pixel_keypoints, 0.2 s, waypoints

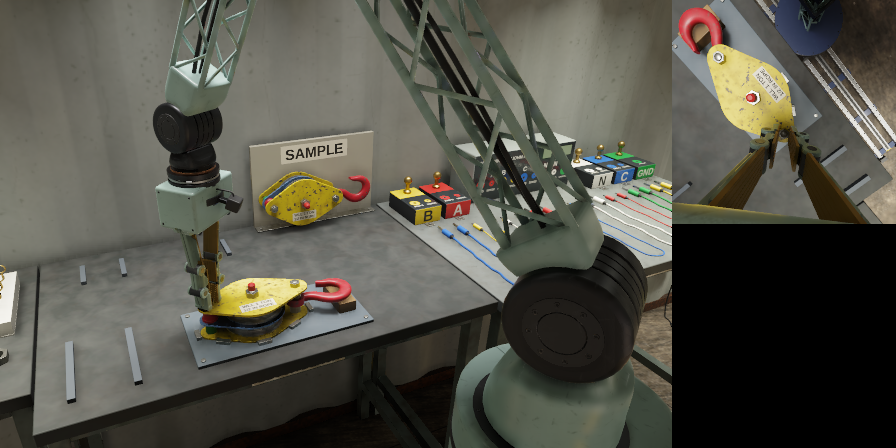R -249 136 1063, -1 90 44, -39 40 -83, 18. Camera 694, 1 -90 -44

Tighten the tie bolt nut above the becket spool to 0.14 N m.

R365522500379593505364613496
